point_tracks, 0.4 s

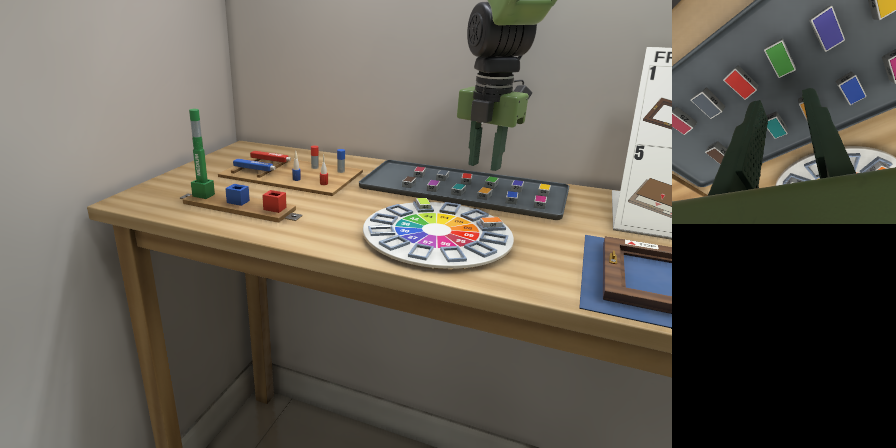R 277 -106 987, 0 91 41, 74 28 -61, 34. Base. Camera 361, 0 -91 -41
0: (491.1, 101.3, 0.938)
1: (470.3, 163.1, 1.004)
2: (496.8, 169.2, 0.971)
base: (0.000, 0.000, 0.000)

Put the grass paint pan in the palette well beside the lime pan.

0: (499.7, 104.5, 0.960)
1: (478.0, 165.4, 1.022)
2: (506.2, 170.0, 0.996)
